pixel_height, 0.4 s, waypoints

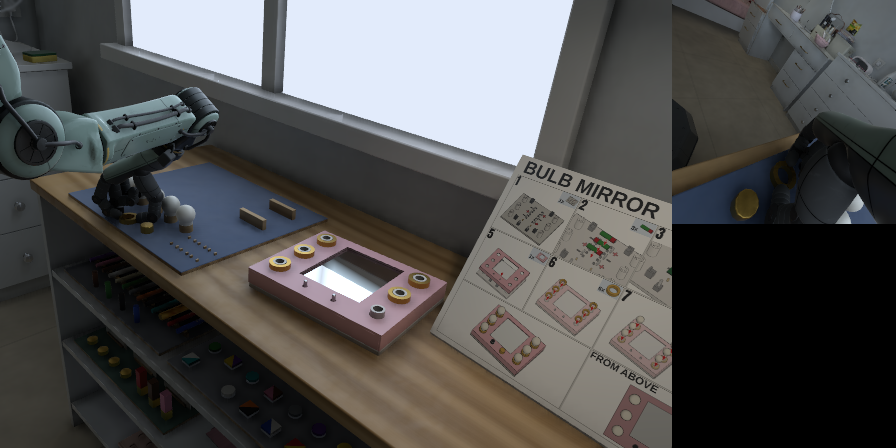R -360 493 982, -2 100 1, -99 -2 14, 15, tips 22 32 128, 23 79 130, 8 52 82, -13 49 73. Base. Camera 498, 4 43 90, 100 -9 0

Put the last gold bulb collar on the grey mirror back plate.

R129217012500500500486t500506498i501492497m500501496r500502496 B500500500
